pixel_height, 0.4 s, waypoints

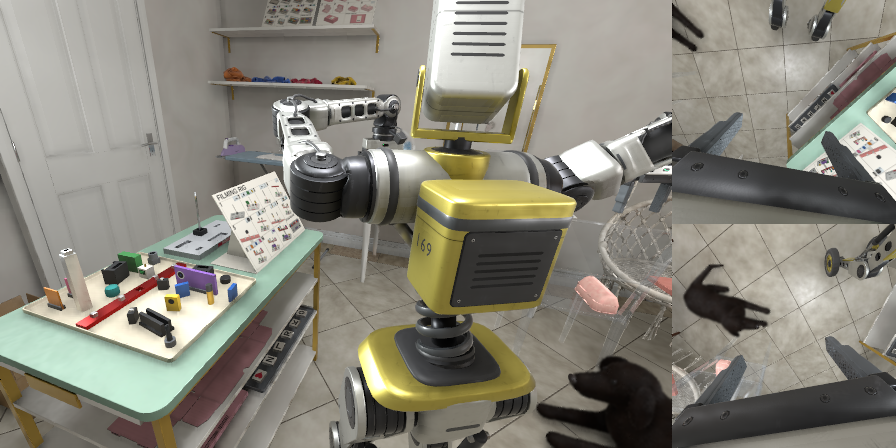R 813 221 758, 0 100 0, -99 0 -17, 110. L 141 209 895, 0 100 0, -99 0 -17, 110. Base. Camera 560, 2 37 93, 100 -4 0

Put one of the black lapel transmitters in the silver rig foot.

R636207339 L378179351500500500500 B624503522
